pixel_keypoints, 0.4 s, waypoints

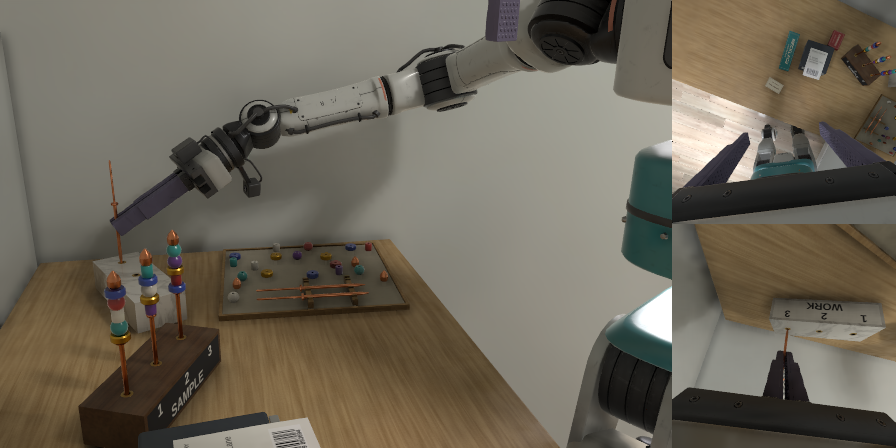R -317 -1 968, -77 60 -21, 45 29 -84, 4. L 162 -123 404, 0 95 32, -66 -24 71, 128. Base. Camera 416, 0 -95 -32

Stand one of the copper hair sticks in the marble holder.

R353434502286503500289508504 B500500500
